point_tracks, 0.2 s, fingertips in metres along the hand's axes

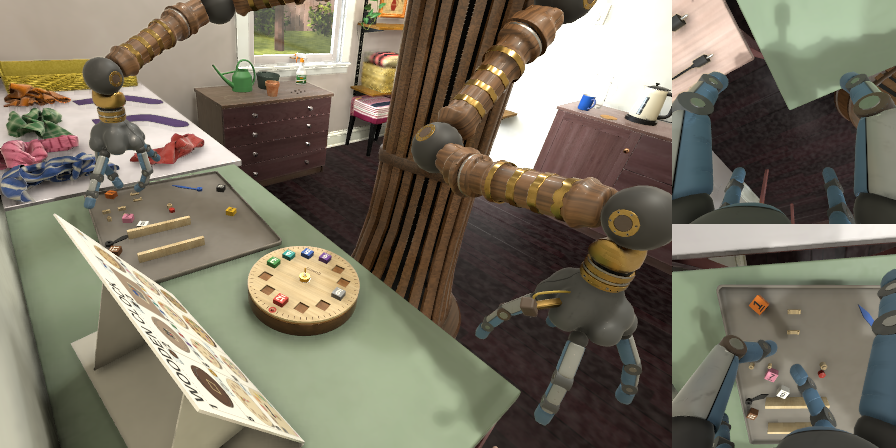R -569 -110 1038, -9 83 54, 98 16 -8, 35, tips 0 -27 179, 146 0 157, 0 27 179, -146 0 157. L 357 228 633, -10 83 54, -86 -35 37, 195, tips 0 110 179, 110 0 179, 0 -110 179, -110 0 179. Base. Camera 603, 10 -83 -54
0: (117.7, 141.3, 0.973)
1: (117.9, 181.4, 1.040)
2: (136.6, 184.5, 1.036)
3 thumb: (0.000, -0.027, 0.179)
4 index: (0.146, 0.000, 0.157)
5 middle: (0.000, 0.027, 0.179)
6 ring: (-0.146, 0.000, 0.157)
10: (581.2, 308.1, 0.568)
11: (483.7, 330.2, 0.673)
12: (622.3, 392.1, 0.593)
13 thumb: (0.000, 0.110, 0.179)
14 index: (0.110, 0.000, 0.179)
15 middle: (0.000, -0.110, 0.179)
16 ring: (-0.110, 0.000, 0.179)
base: (0.000, 0.000, 0.000)

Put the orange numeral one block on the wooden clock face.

0: (103.7, 139.0, 0.994)
1: (105.3, 177.8, 1.064)
2: (121.8, 182.2, 1.053)
